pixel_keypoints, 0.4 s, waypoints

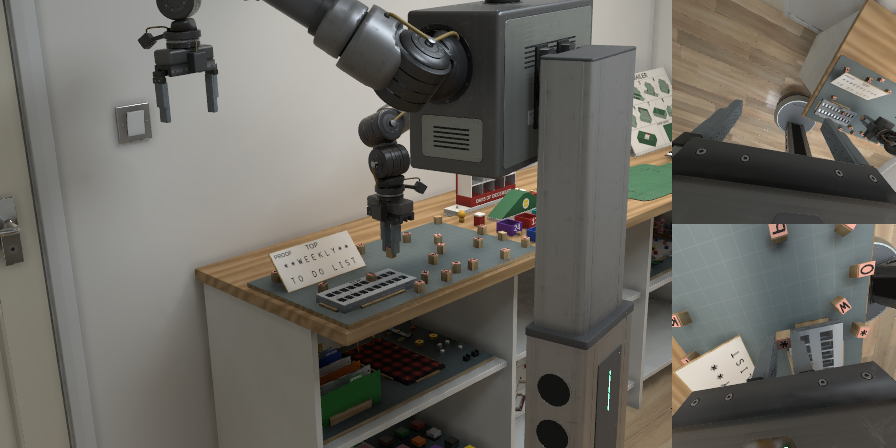R 130 55 2068, 4 95 30, 66 20 -73, 19. L -282 -217 1685, 4 95 29, 63 -26 74, 110. Base. Camera 750, -4 -95 -30

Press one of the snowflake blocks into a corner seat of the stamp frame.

R551470482549541480557546483 L348236500 B500500501
